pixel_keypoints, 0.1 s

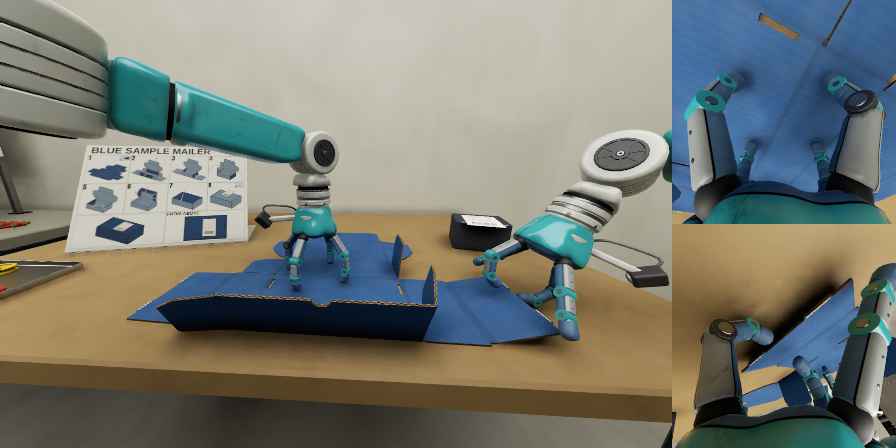R 258 105 340, -48 84 25, -87 -49 -4, 33, tips 0 -24 111, 95 0 109, 0 23 111, -96 0 109. L -40 89 432, 0 97 24, -90 -11 43, 105, tips 0 60 123, 59 0 123, 0 -59 123, -60 0 123. Base. Head 0 14. Camera 207, 0 -97 -25

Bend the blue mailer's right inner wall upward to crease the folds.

R719512507679623507647597507t500500500i501500499m500501500r500500500 L478482502452563505509584501t500500500i495500501m500498500r503500501 B500500500
